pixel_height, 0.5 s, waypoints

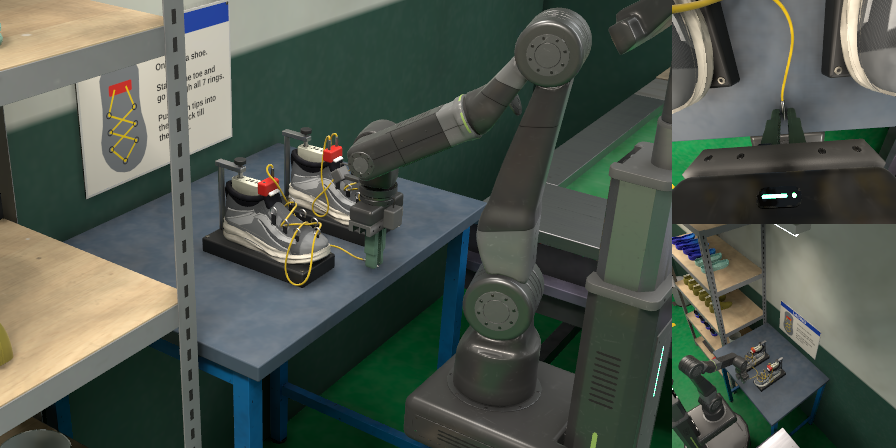R 93 845 1604, 0 100 0, 57 0 82, 10. Base. Camera 859, 1 44 90, 100 -3 0

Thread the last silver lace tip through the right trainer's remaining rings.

R368257014500500500504 B500500500
